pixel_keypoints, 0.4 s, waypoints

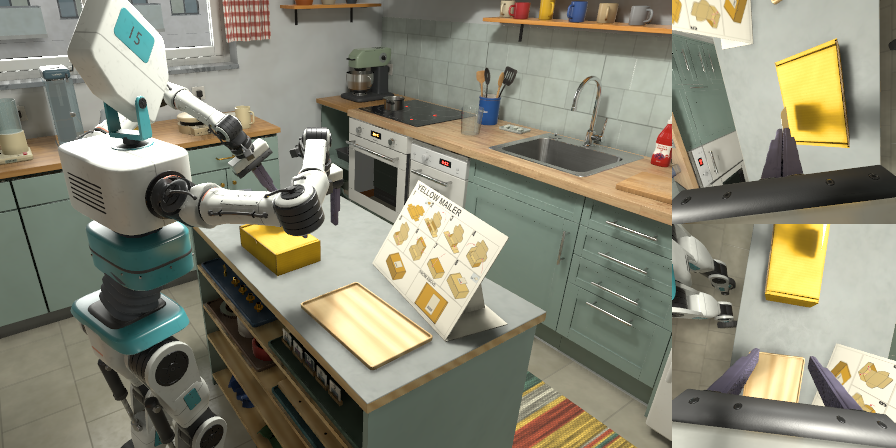R -45 6 1386, 0 82 57, 81 -34 48, 90. L -203 -107 1631, 42 66 62, -73 65 -21, 0. Base. Camera 808, 0 -90 -43

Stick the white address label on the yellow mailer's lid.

R481446501466512501499492501 L425425480443467483446463482 B500500500
